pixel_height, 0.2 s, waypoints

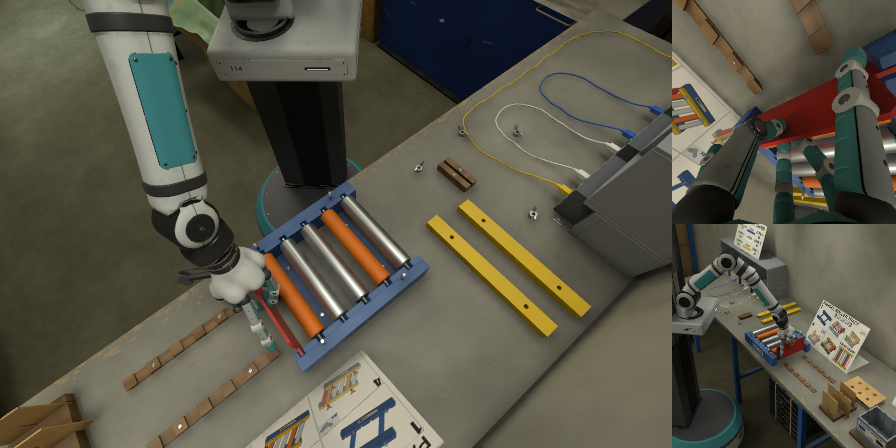R -185 612 131, 20 94 -26, 78 0 62, 5, tips 0 -10 147, 95 -31 143, 7 9 147, -6 8 148, -89 -29 145. Camera 721, -6 90 44, 100 7 0

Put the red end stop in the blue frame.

R263300110500500500501t500499500i501500500m500501500r500501500l500500500
